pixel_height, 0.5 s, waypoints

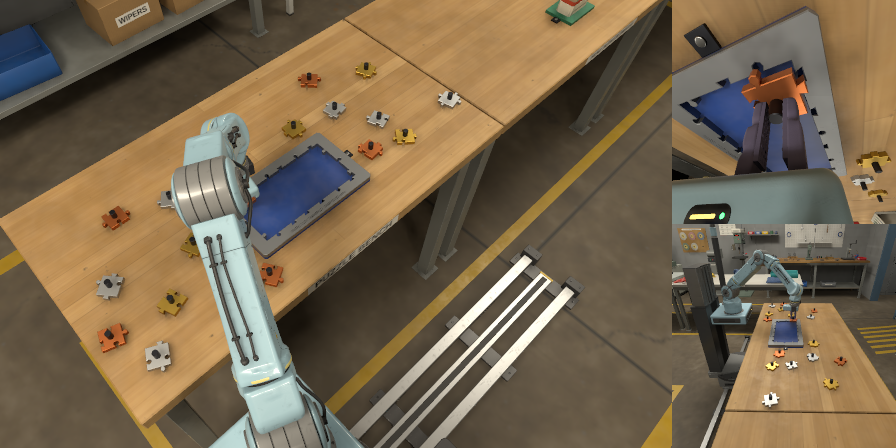R -220 1001 742, 1 100 -1, -55 1 83, 13. Base. Camera 1060, 1 84 55, 100 -1 0

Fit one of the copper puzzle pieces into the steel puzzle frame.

R239194048500500500487 B500500500
